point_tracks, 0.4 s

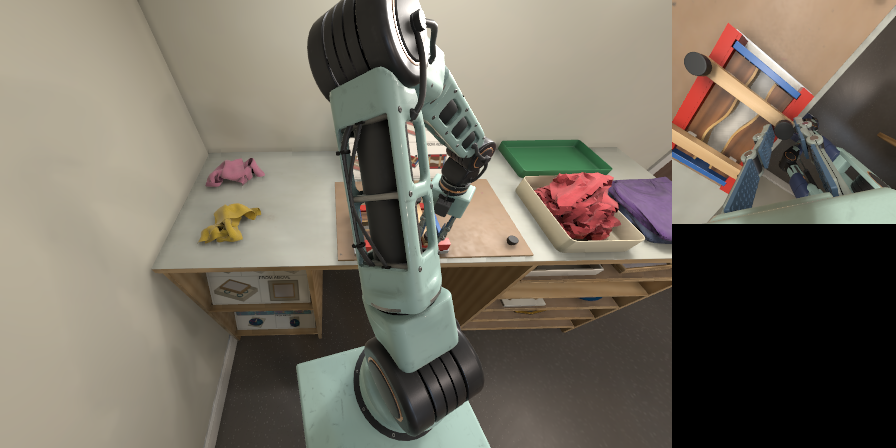R 270 29 717, 0 64 77, 83 43 -36, 37. Base. Camera 669, 0 -64 -77
0: (442.9, 203.9, 0.625)
1: (419.7, 228.7, 0.728)
2: (439.0, 237.5, 0.707)
base: (0.000, 0.000, 0.000)

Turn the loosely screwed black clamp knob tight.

0: (442.8, 203.8, 0.625)
1: (418.1, 233.5, 0.717)
2: (440.1, 232.2, 0.719)
